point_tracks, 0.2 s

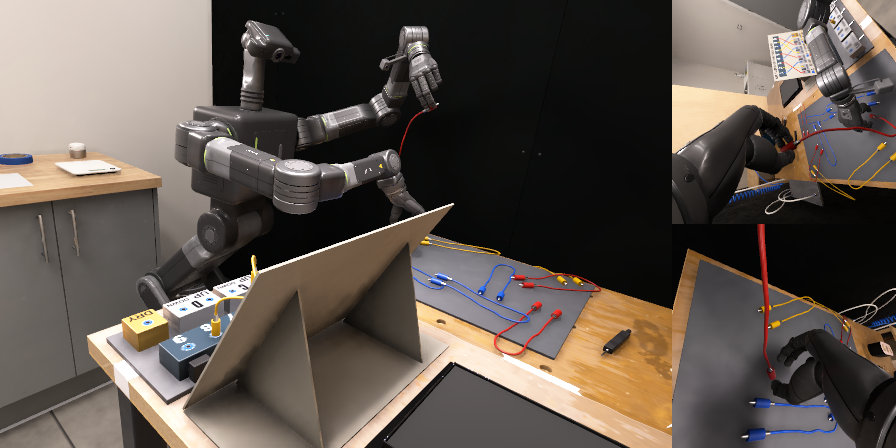R 190 36 1147, -14 97 22, 94 6 33, 30, tips 15 25 124, 24 70 125, 6 70 125, -10 40 66, -21 39 60. L 257 -326 1105, 42 90 10, 35 -27 90, 9, tips 16 -35 124, 23 -59 126, 6 -59 125, -10 -43 56, -22 -42 50. Base. Camera 1292, 8 -95 -32
0: (409.8, 194.3, 1.121)
1: (394.3, 235.4, 1.139)
2: (410.0, 236.3, 1.156)
3: (0.015, 0.025, 0.124)
4: (0.024, 0.070, 0.125)
5: (0.006, 0.070, 0.125)
6: (-0.010, 0.040, 0.066)
7: (-0.021, 0.039, 0.060)
10: (411.7, 62.1, 1.092)
11: (429.9, 103.6, 1.118)
12: (428.4, 103.7, 1.092)
13: (0.016, -0.035, 0.124)
14: (0.023, -0.059, 0.126)
15: (0.006, -0.059, 0.125)
16: (-0.010, -0.043, 0.056)
17: (-0.022, -0.042, 0.050)
base: (0.000, 0.000, 0.000)

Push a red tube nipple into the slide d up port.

0: (407.0, 199.5, 1.134)
1: (392.4, 240.3, 1.150)
2: (407.2, 241.1, 1.166)
3: (0.015, 0.025, 0.125)
4: (0.024, 0.068, 0.125)
10: (411.7, 62.1, 1.093)
11: (429.7, 103.6, 1.115)
12: (428.7, 103.6, 1.097)
13: (0.017, -0.047, 0.120)
14: (0.023, -0.052, 0.123)
15: (0.006, -0.055, 0.123)
16: (-0.010, -0.044, 0.056)
17: (-0.021, -0.041, 0.051)
